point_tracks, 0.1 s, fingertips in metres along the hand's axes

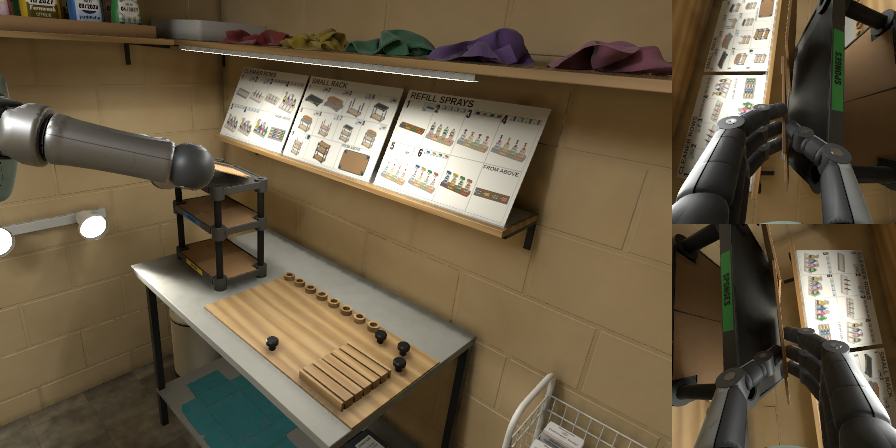R -442 -195 1468, 22 -15 96, 29 -93 -21, 0, tips 0 -9 144, 23 7 147, 0 7 146, -23 7 146. L -582 -254 1613, 97 16 18, -20 96 19, 0, tips 0 9 145, 23 -6 146, 0 -8 146, -23 -4 145. Base. Camera 1619, 6 -93 -37
0: (179.0, 164.0, 1.353)
1: (198.6, 166.0, 1.470)
2: (200.0, 160.1, 1.466)
3 thumb: (0.000, -0.009, 0.144)
4 index: (0.023, 0.007, 0.147)
5 middle: (0.000, 0.007, 0.146)
6 ring: (-0.023, 0.007, 0.146)
10: (137.1, 145.4, 1.592)
11: (172.0, 154.7, 1.615)
12: (172.7, 149.2, 1.611)
13 thumb: (0.000, 0.009, 0.145)
14 index: (0.023, -0.006, 0.146)
15 middle: (0.000, -0.008, 0.146)
16 ring: (-0.023, -0.004, 0.145)
base: (0.000, 0.000, 0.000)

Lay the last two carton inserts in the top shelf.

0: (178.4, 165.6, 1.357)
1: (197.5, 170.5, 1.476)
2: (199.0, 164.6, 1.473)
3 thumb: (0.000, 0.002, 0.140)
4 index: (0.023, -0.003, 0.143)
5 middle: (0.000, -0.004, 0.141)
6 ring: (-0.023, -0.002, 0.142)
10: (137.8, 145.9, 1.596)
11: (171.7, 158.5, 1.622)
12: (173.0, 153.1, 1.618)
13 thumb: (0.000, -0.001, 0.141)
14 index: (0.023, -0.002, 0.144)
15 middle: (0.000, -0.001, 0.143)
16 ring: (-0.023, 0.001, 0.143)
